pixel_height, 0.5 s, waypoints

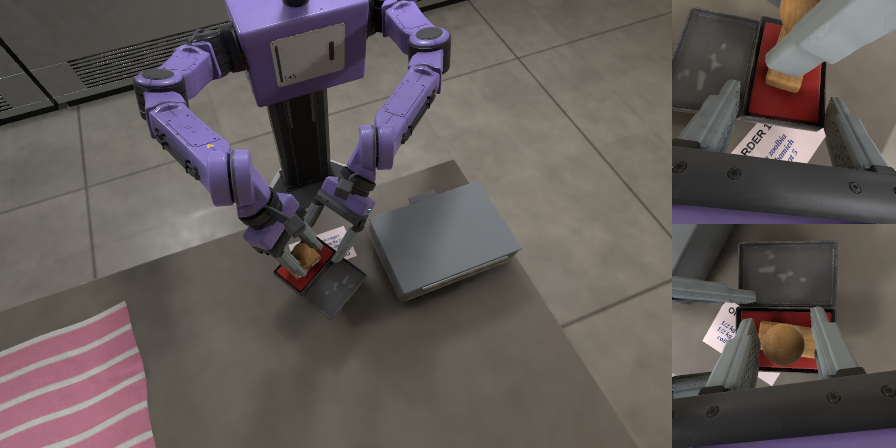R -65 655 273, 45 86 -23, -47 0 -88, 47. L -40 695 317, -49 62 -61, -78 0 62, 75. Camera 768, -1 89 46, 100 2 0

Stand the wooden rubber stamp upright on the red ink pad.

R299250129500500500501 L320242074500500500490
